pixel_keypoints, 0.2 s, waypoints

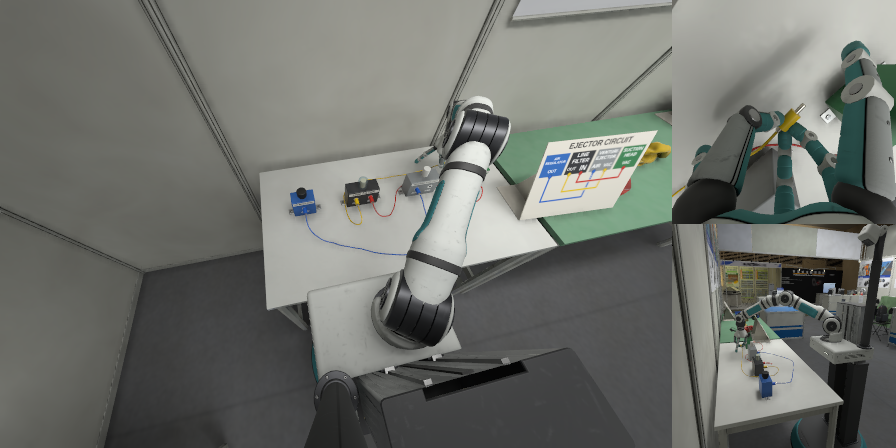R 470 -269 989, 18 46 87, 10 87 -48, 9, tips 0 -13 146, 94 -30 143, 8 10 146, -6 10 145, -104 -33 137. Base. Camera 776, 0 -51 -86

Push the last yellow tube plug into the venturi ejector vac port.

R613357405601383424606395421t500529478i496501502m484478481r513479483l511503507 B500500500
